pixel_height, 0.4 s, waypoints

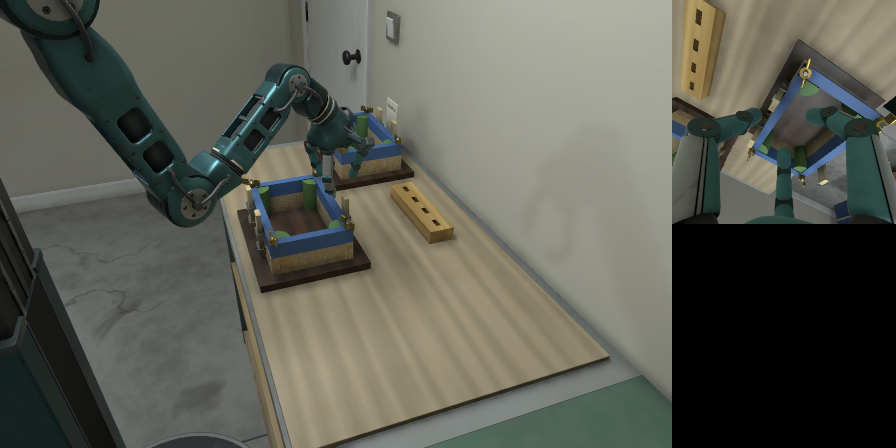R -9 503 916, 5 98 17, -94 10 -32, 60, tips 0 -38 152, 33 19 152, -33 19 152. Base. Camera 709, -1 56 83, 100 2 0

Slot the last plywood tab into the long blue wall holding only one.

R321161253500500500501t500500500i501500500m499500500 B500500500
